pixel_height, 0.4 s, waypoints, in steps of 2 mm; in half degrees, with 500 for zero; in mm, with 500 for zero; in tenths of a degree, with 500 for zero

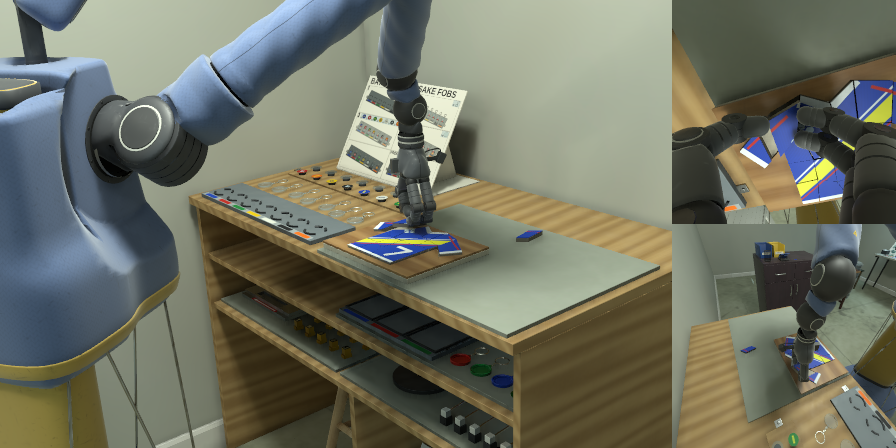R 136 670 1894, -1 100 -1, 28 0 -96, 28, tips 0 -27 159, 15 23 160, -15 23 160. Base. Camera 1579, -2 33 94, 100 7 0

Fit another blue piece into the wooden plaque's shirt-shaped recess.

R412222450500500500485t500504499i500497499m500497499 B500500500
